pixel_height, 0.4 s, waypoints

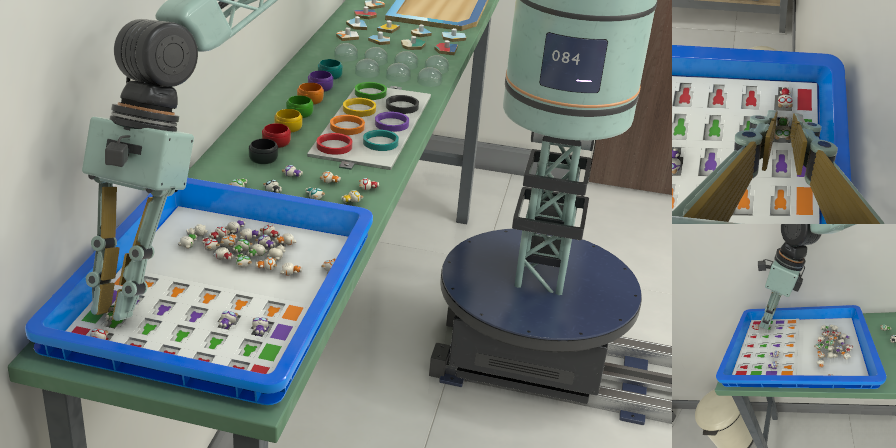R -279 800 1130, -16 90 -41, -93 0 38, 21. Camera 847, 1 51 86, 100 -3 0

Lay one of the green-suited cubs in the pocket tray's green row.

R113301042500500500512
